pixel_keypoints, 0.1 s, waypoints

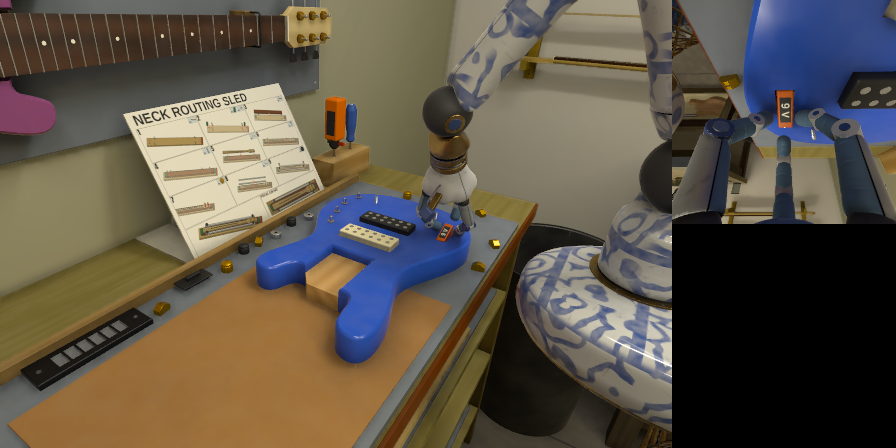R 218 -2 852, 20 66 72, -46 -59 67, 30, tips 0 -23 147, 20 12 146, -20 11 147. Base. Camera 459, 3 -89 -45

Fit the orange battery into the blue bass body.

R611428500618504508607491492t500511500i490494500m508495500 B500500500
